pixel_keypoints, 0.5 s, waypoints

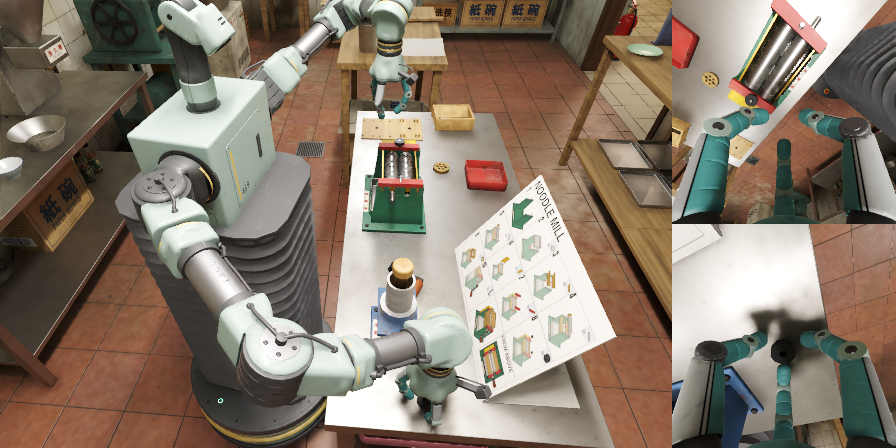R 179 354 835, 2 73 69, -82 41 -41, 44, tips 0 -30 146, 26 15 147, -26 15 146. L 132 -304 1097, 3 72 69, -47 62 -63, 40, tips 0 28 146, 24 -14 147, -24 -14 147. Base. Camera 853, -3 -72 -69

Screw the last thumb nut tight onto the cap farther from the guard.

R596718499596751495580770505t500511499i489494498m511494498 L551261500545334502552321498i500500500m500500499 B500500500
